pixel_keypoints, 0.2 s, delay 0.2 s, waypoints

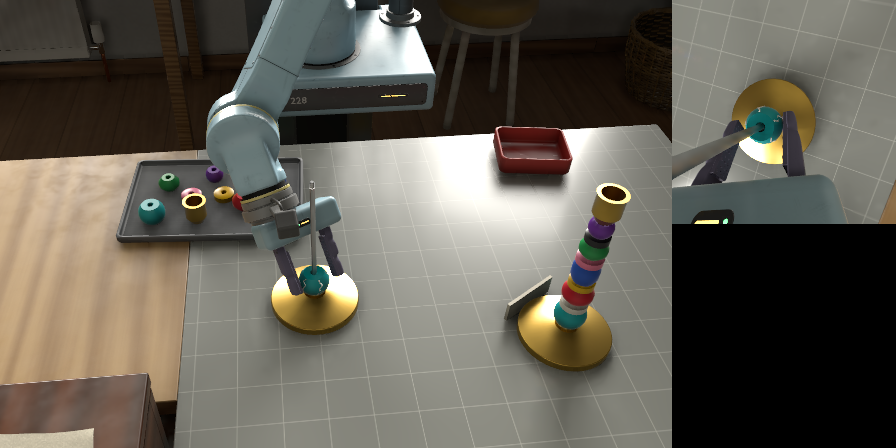R -46 73 835, 33 93 15, -84 37 -40, 48. Camera 656, 0 -74 -67

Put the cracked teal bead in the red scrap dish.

R428450500471580491452593510
